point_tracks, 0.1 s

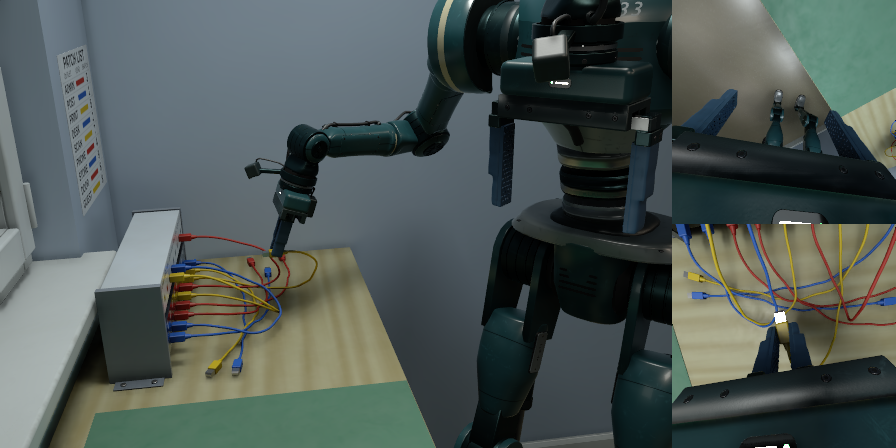R -112 46 1315, -29 92 25, -21 -31 93, 14. L 198 -18 601, 4 94 33, -73 -20 65, 110. Base. Camera 615, -4 -94 -33
0: (293.8, 188.1, 1.286)
1: (277.3, 250.3, 1.300)
2: (275.0, 244.1, 1.331)
10: (573.6, 61.4, 0.561)
11: (496.6, 189.7, 0.643)
12: (639.1, 216.8, 0.558)
base: (0.000, 0.000, 0.000)

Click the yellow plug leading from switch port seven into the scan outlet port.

0: (266.4, 179.5, 1.280)
1: (249.4, 240.3, 1.302)
2: (249.1, 236.7, 1.321)
